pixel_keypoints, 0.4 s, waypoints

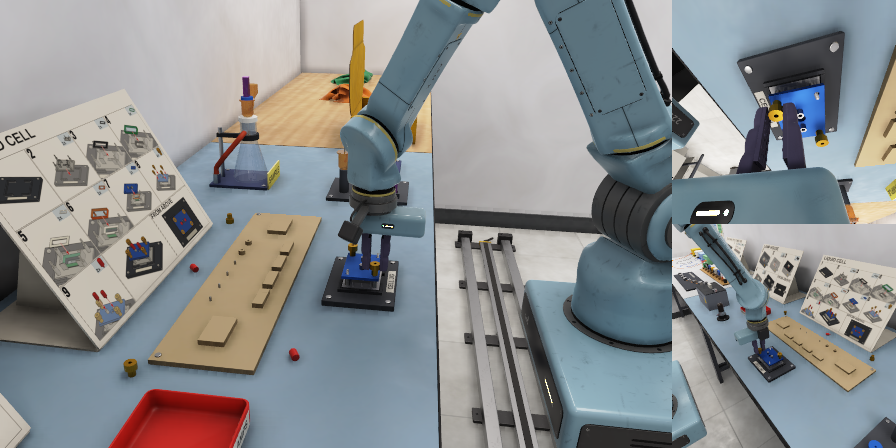R 53 56 868, -2 92 40, -98 -8 15, 15. Base. Camera 459, 1 -92 -40

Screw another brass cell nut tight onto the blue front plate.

R540443504540557497532548514 B500500500
